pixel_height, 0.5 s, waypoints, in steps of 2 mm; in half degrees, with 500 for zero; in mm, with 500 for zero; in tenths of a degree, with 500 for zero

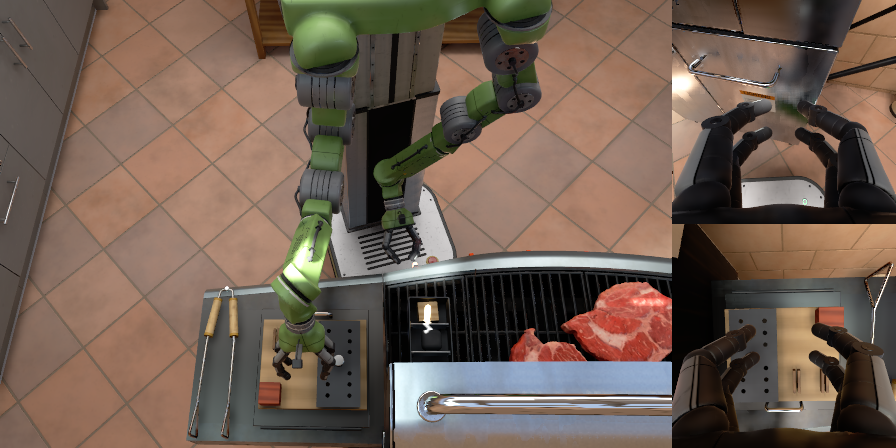R -121 1277 265, 0 92 -40, -100 0 1, 61, tips 19 -39 146, 18 39 147, -18 39 147, -18 -39 147. L 131 1650 667, 17 50 -85, -98 0 -19, 28, tips 18 22 147, 18 -22 147, -18 -22 147, -18 22 147. Base. Camera 2318, -4 90 43, 100 4 0

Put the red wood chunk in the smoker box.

R266390498496501500501t500500500i500500500m500500500r500500500 L403257334500500500501t500500500i500500500m500500500r500500500 B500500500
